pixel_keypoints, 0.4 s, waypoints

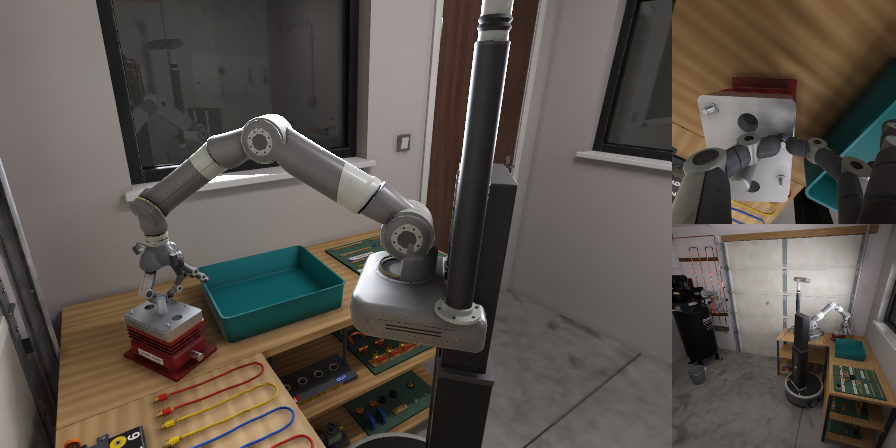R -494 215 1127, 0 94 35, 47 -31 82, 5, tips 0 -16 159, 30 123 158, 0 12 160, -30 122 160. Base. Camera 753, 0 -94 -35

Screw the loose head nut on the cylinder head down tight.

R325553500329609506336608493t500507496i500487510m500490495r500488509 B500500500
